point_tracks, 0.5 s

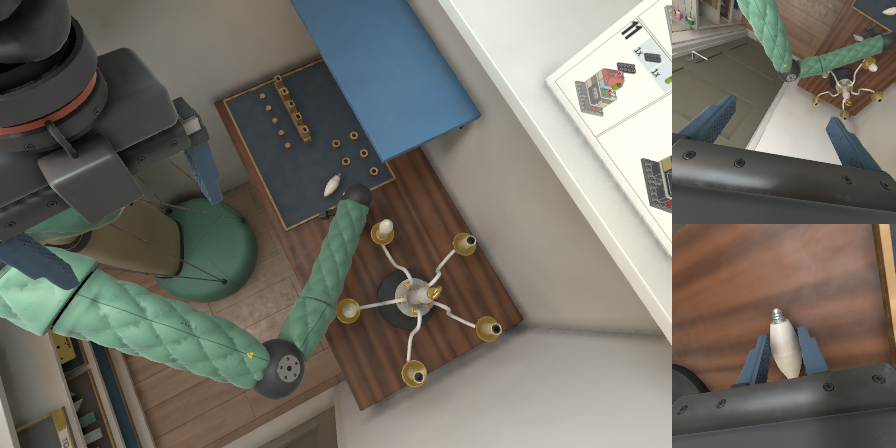R 16 44 1214, -21 56 80, -40 -80 45, 34. L -152 2 287, -5 51 86, 77 -54 36, 110. Base. Camera 1215, 2 -24 -97
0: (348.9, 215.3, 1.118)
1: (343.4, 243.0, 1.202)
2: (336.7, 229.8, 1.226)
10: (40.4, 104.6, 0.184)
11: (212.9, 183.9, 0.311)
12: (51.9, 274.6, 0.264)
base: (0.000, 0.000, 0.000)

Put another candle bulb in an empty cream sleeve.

0: (347.4, 213.9, 1.077)
1: (341.6, 242.1, 1.162)
2: (334.8, 229.7, 1.183)
10: (42.1, 102.8, 0.184)
11: (213.7, 183.0, 0.311)
12: (53.0, 273.4, 0.264)
